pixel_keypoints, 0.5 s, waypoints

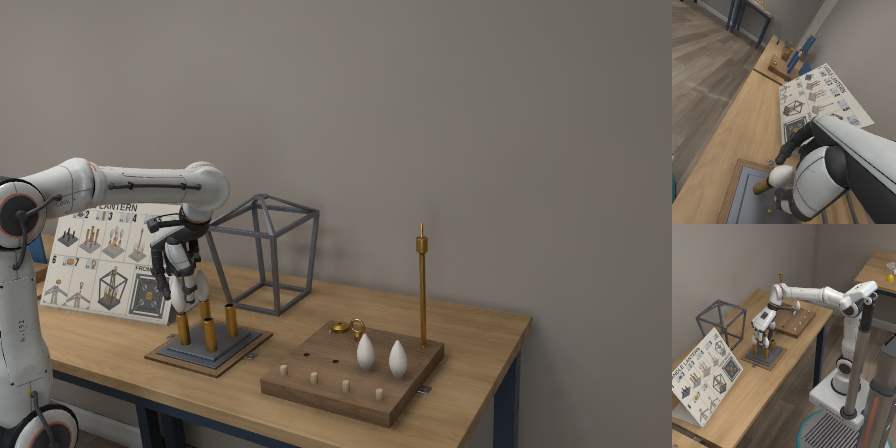R -348 153 1433, 6 95 30, -68 -18 71, 20, tips 11 37 176, 32 93 178, 9 64 98, -14 59 88, -31 58 80. Base. Camera 680, -6 -95 -31

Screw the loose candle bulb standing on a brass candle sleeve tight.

R335525500345603505340600495t500521500i503479497m500500499r500500500l500500499 B500500500
